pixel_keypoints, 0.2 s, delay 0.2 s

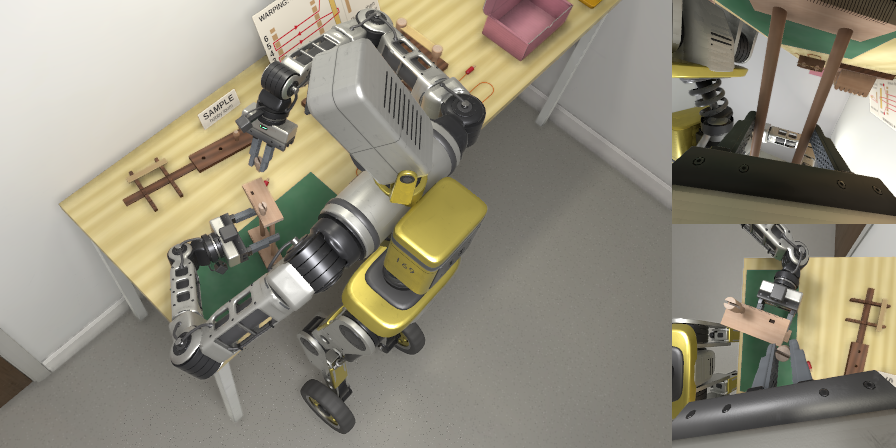R -168 -133 1489, -28 73 63, -87 -47 16, 17. L -162 -1 1603, 88 -39 27, -47 -80 38, 72. Base. Camera 1557, 6 -46 -89

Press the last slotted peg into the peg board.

R432353490428425491416418489 L384529500423477499438520501 B500500500
